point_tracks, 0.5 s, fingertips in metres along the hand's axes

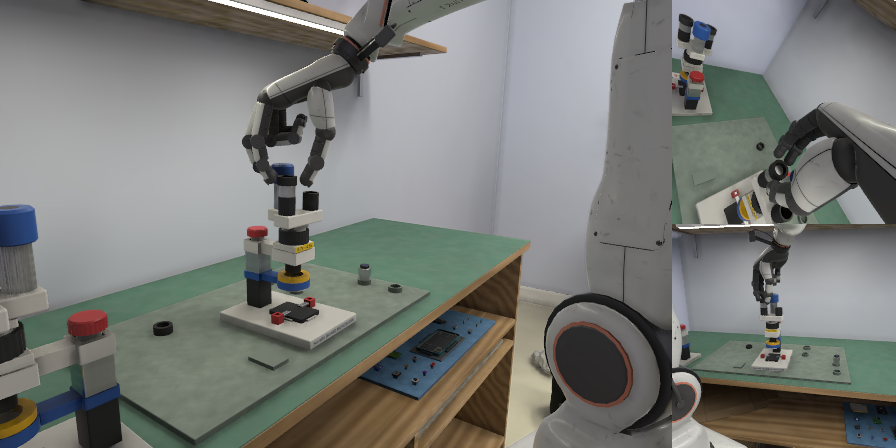R -75 -82 755, -9 98 20, -99 -8 -7, 35, tips 22 38 177, 34 95 178, 9 95 178, -14 57 92, -31 55 83. Base. Camera 359, 1 -98 -21
0: (293.5, 93.9, 0.731)
1: (305.1, 173.2, 0.757)
2: (270.3, 170.1, 0.753)
3 thumb: (0.022, 0.038, 0.177)
4 index: (0.034, 0.095, 0.178)
5 middle: (0.009, 0.095, 0.178)
6 ring: (-0.014, 0.057, 0.092)
7 little: (-0.031, 0.055, 0.083)
base: (0.000, 0.000, 0.000)

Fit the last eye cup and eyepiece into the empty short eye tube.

0: (292.9, 85.5, 0.728)
1: (304.6, 165.4, 0.754)
2: (269.5, 162.2, 0.750)
5 middle: (0.009, 0.094, 0.178)
6 ring: (-0.014, 0.057, 0.094)
7 little: (-0.030, 0.056, 0.083)
